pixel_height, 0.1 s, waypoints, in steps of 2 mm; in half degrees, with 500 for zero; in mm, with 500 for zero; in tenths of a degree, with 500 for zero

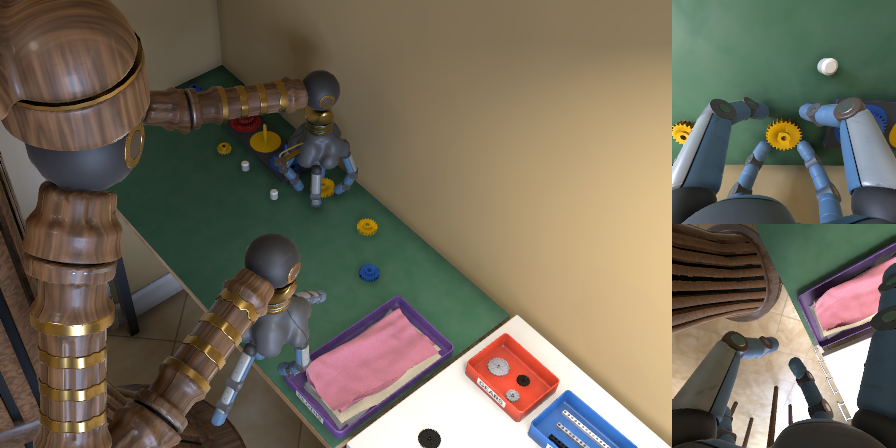R -73 1323 848, -3 100 4, 83 5 -55, 28, tips 0 -24 179, 146 0 157, 0 24 179, -146 0 158. L 2 1497 1424, 0 100 0, -100 0 8, 68, tips 0 43 179, 43 0 179, 0 -44 179, -44 0 179. Base. Camera 2297, 2 75 66, 100 -3 0

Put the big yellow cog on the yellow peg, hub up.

R271358487501501500500t500501500i500500500m500499500r500500500 L317185400501500500499t500500500i500500501m499502500r502500499 B500500500
